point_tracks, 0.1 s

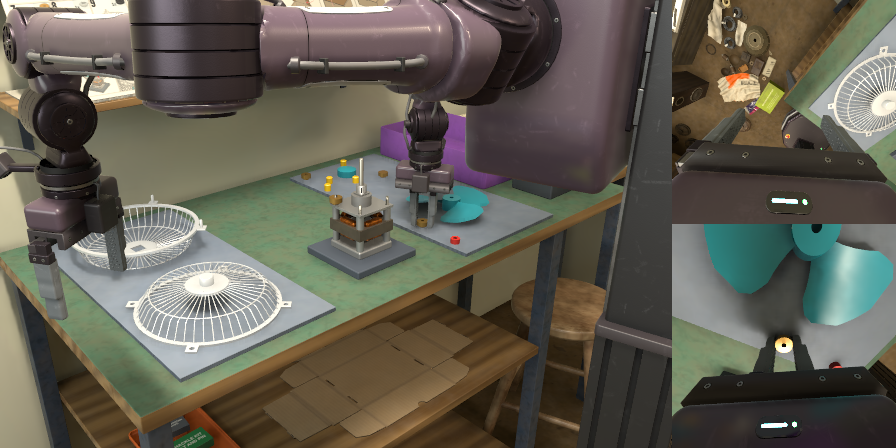R 180 -8 1405, 1 91 40, 94 13 -32, 24. L -298 72 813, 1 91 41, 28 -40 87, 110. Base. Camera 589, -1 -91 -41
0: (424.3, 164.5, 1.356)
1: (411.3, 217.8, 1.412)
2: (431.9, 220.6, 1.398)
10: (71.0, 189.5, 0.764)
11: (118.6, 258.6, 0.870)
12: (53.1, 309.7, 0.756)
base: (0.000, 0.000, 0.000)

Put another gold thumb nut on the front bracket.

0: (424.4, 158.0, 1.351)
1: (417.0, 212.6, 1.403)
2: (426.5, 213.7, 1.397)
10: (71.2, 189.4, 0.764)
11: (118.7, 258.5, 0.870)
12: (53.3, 309.6, 0.756)
